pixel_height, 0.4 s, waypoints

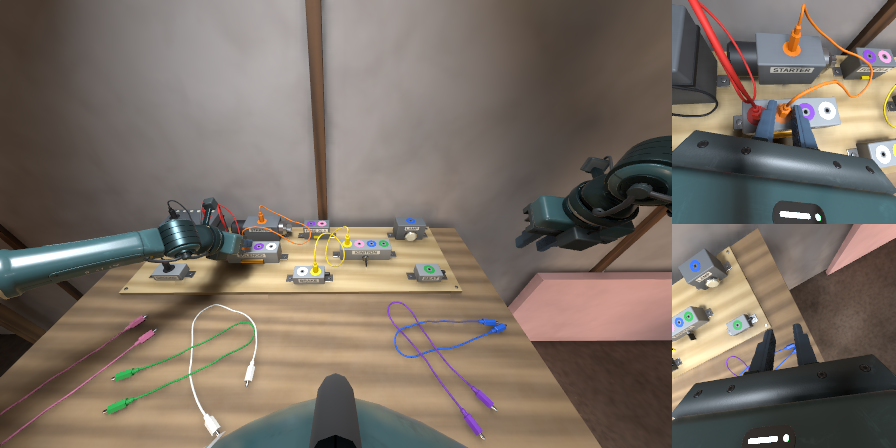R 383 299 321, 11 91 41, 97 0 -26, 26. L -263 433 469, 19 69 70, 97 0 -26, 21. Base. Head 0 38. Camera 513, 0 62 79, 100 0 0

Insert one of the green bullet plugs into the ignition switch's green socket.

R524243216491506503500 L236240101498496500500 B500500500
